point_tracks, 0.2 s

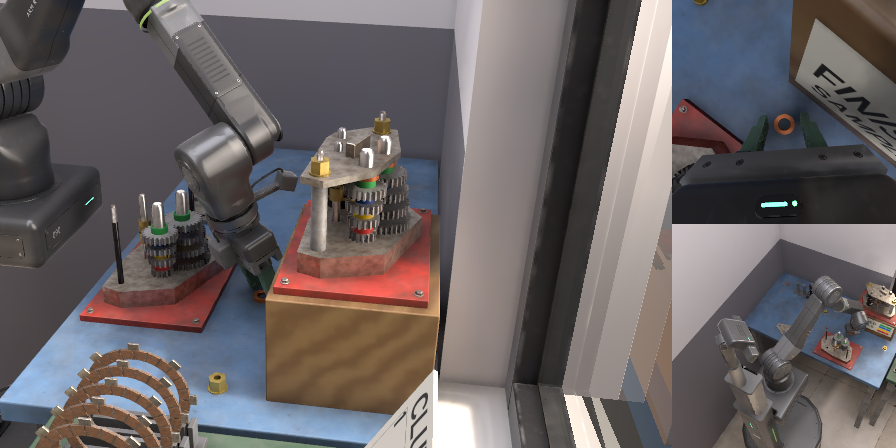R -103 93 1066, 25 77 59, 59 37 -72, 46. Base. Camera 566, 3 -90 -44
0: (236.8, 223.8, 0.995)
1: (252.4, 277.8, 1.090)
2: (275.9, 297.5, 1.043)
base: (0.000, 0.000, 0.000)

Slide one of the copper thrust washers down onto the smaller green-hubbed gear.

0: (236.8, 223.9, 0.995)
1: (259.3, 283.6, 1.076)
2: (268.5, 291.3, 1.057)
base: (0.000, 0.000, -0.001)
